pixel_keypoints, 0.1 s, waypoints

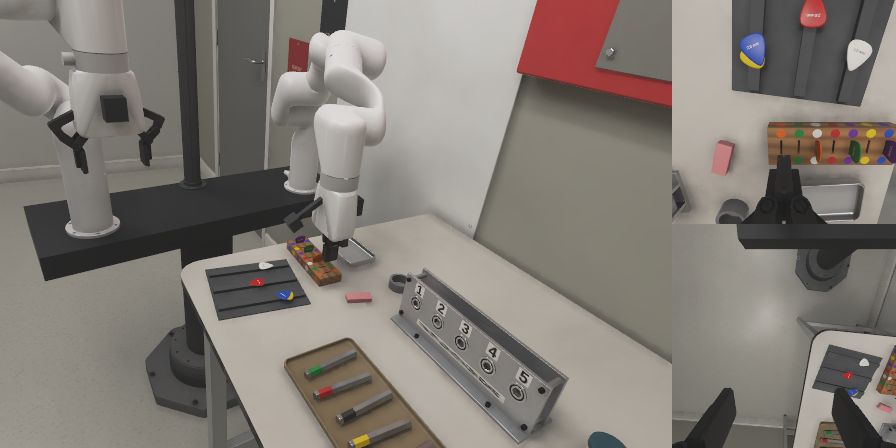R -378 -108 728, -11 88 46, 78 -21 59, 89. L -12 55 894, -11 88 47, -51 -46 73, 0. Camera 537, 11 -88 -46

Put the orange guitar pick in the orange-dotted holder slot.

R270297500 L500464499491537499496544499
